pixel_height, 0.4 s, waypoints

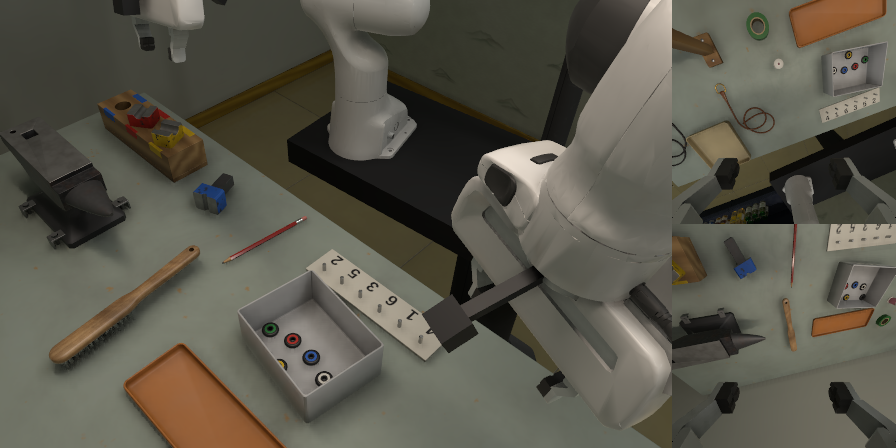R -241 383 749, -3 95 -30, 64 -21 -74, 80. L 145 395 280, -17 98 6, -43 -12 89, 80. Camera 729, 0 69 72, 100 0 0

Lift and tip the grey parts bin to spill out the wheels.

R183073316495549492460 L517334334
